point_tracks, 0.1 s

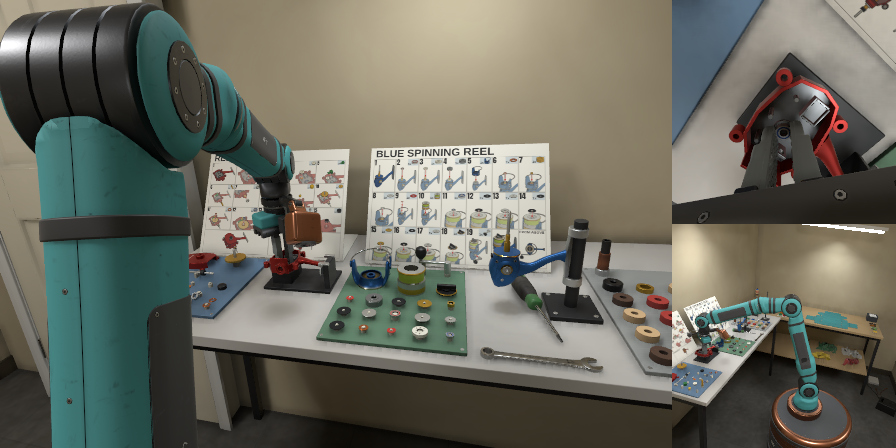R -120 82 941, 8 94 33, 81 -25 54, 14. Base. Camera 430, -7 -94 -33
0: (277.2, 209.0, 0.902)
1: (277.0, 260.5, 0.932)
2: (289.9, 256.1, 0.951)
base: (0.000, 0.000, 0.000)

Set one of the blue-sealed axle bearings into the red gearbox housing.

0: (277.3, 209.1, 0.902)
1: (274.3, 261.6, 0.929)
2: (292.8, 255.2, 0.955)
